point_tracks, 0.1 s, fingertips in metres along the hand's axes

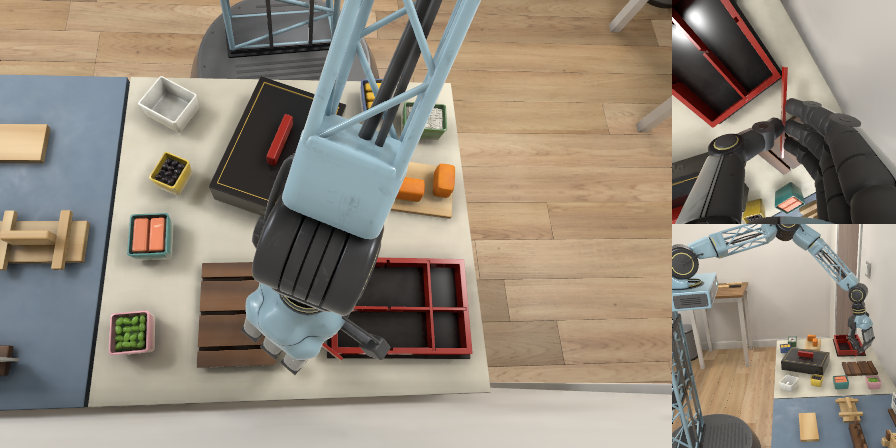R -52 130 612, -14 40 91, -60 69 -39, 0, tips 0 -12 175, 30 9 178, 0 10 177, -30 10 178. Camera 703, 7 -32 -94
0: (302.6, 298.7, 0.503)
1: (300.6, 315.2, 0.616)
2: (291.0, 327.0, 0.608)
3 thumb: (0.000, -0.012, 0.175)
4 index: (0.030, 0.009, 0.178)
5 middle: (0.000, 0.010, 0.177)
6 ring: (-0.030, 0.010, 0.178)

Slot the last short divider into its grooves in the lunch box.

0: (339.9, 290.2, 0.508)
1: (330.7, 307.8, 0.621)
2: (318.7, 316.3, 0.614)
3 thumb: (0.000, 0.008, 0.165)
4 index: (0.030, -0.002, 0.173)
5 middle: (0.000, 0.000, 0.173)
6 ring: (-0.030, 0.000, 0.174)
